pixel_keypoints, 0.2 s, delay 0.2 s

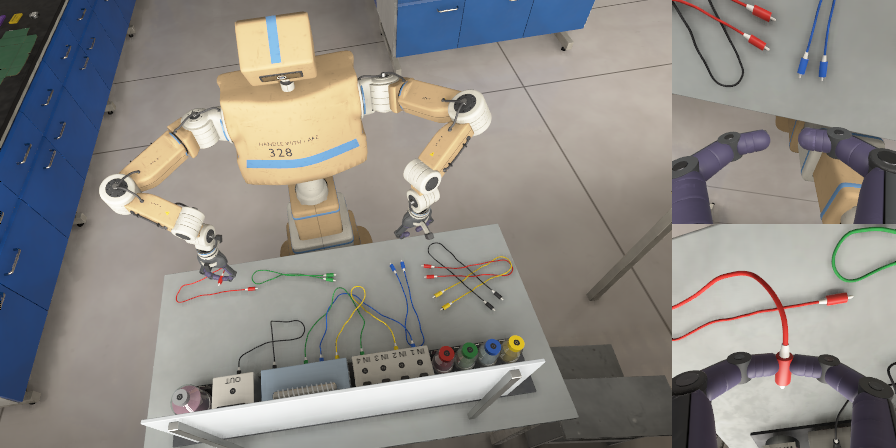R -376 185 1373, 7 66 74, 98 8 -16, 6, tips 0 -11 128, 0 11 129. L 244 29 1330, 4 45 89, -91 38 -15, 21, tips 0 19 130, 0 -19 131. Base. Camera 1312, -9 -55 -83

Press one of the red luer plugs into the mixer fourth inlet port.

R377550498384582498390583499t500517488i500472477 L582488500569519500583509501t500500500i500500500 B555545601
